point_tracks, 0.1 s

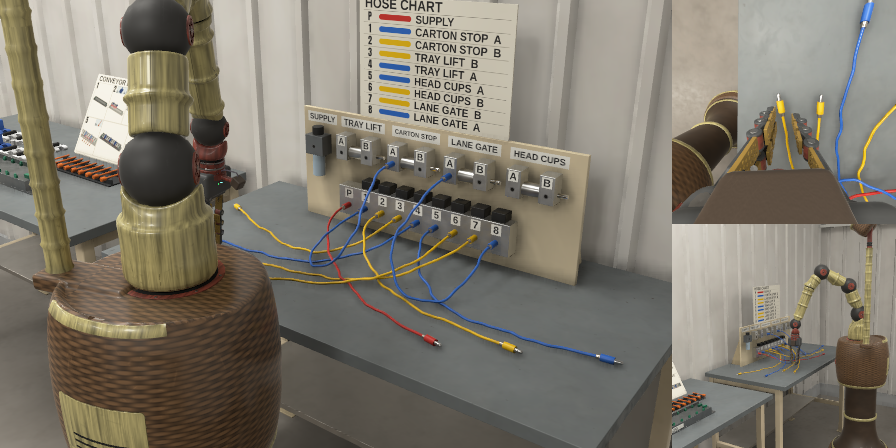R -295 36 1819, -4 91 42, 50 -35 80, 25. Base. Camera 805, -2 -92 -38
0: (210.6, 191.6, 1.769)
1: (205.9, 241.4, 1.801)
2: (217.7, 234.5, 1.837)
base: (0.000, 0.000, 0.000)

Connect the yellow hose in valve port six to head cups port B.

0: (208.1, 193.0, 1.774)
1: (203.1, 242.6, 1.806)
2: (214.8, 235.9, 1.842)
